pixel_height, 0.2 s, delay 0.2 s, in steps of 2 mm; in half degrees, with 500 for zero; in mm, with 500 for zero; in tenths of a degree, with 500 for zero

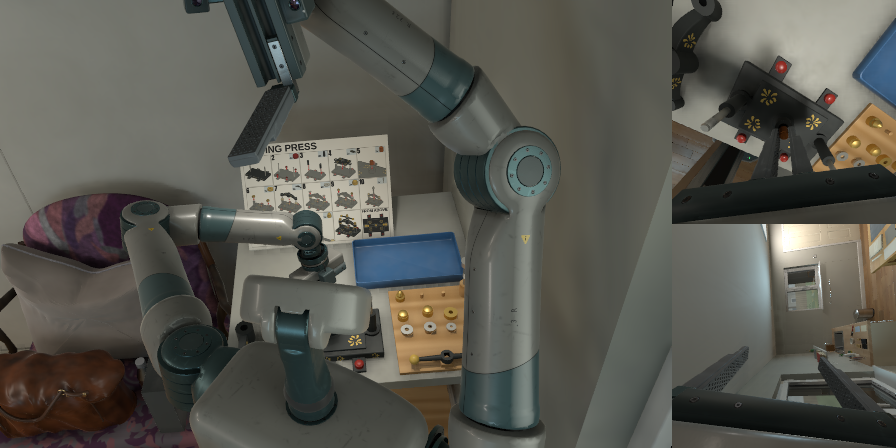R -106 216 422, -15 -9 -98, 22 97 -12, 128. L -101 1179 1003, 13 98 -14, 74 0 67, 17. Base. Camera 2119, -5 66 75, 100 7 0

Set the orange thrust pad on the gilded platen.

R211070952 L329317469500499500483 B500500500
